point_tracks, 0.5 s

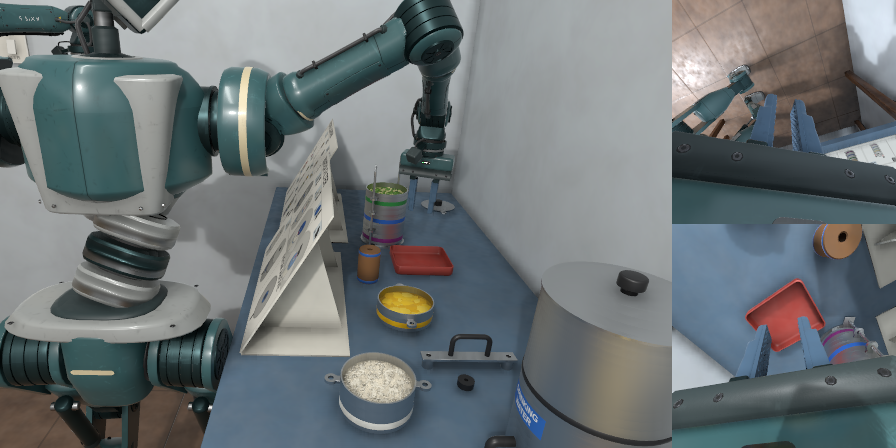R 193 -41 1044, -6 92 38, -95 -17 27, 32. L -609 -284 1159, -5 93 37, 56 -28 78, 18. Base. Camera 521, 5 -93 -38
0: (427.4, 153.0, 0.999)
1: (431.7, 206.9, 1.037)
2: (408.9, 203.2, 1.051)
10: (84.9, 58.9, 1.115)
11: (99.4, 109.0, 1.174)
12: (84.7, 110.3, 1.144)
base: (0.000, 0.000, 0.000)

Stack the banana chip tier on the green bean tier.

0: (443.1, 186.1, 0.875)
1: (449.9, 244.6, 0.920)
2: (419.3, 242.4, 0.922)
10: (85.0, 58.9, 1.115)
11: (99.4, 108.9, 1.174)
12: (84.8, 110.3, 1.144)
